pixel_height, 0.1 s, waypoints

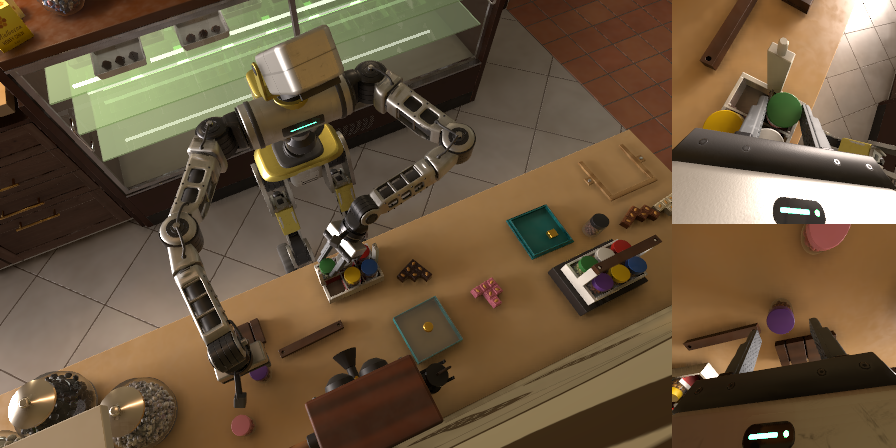R -273 1057 161, 0 100 -1, -92 0 -40, 68. L -95 1095 441, -51 76 -40, -62 0 79, 45. Base. Camera 1165, -6 89 46, 100 7 0

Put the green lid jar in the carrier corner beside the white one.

R256369076500500500500 L327264069500499500505 B500500500
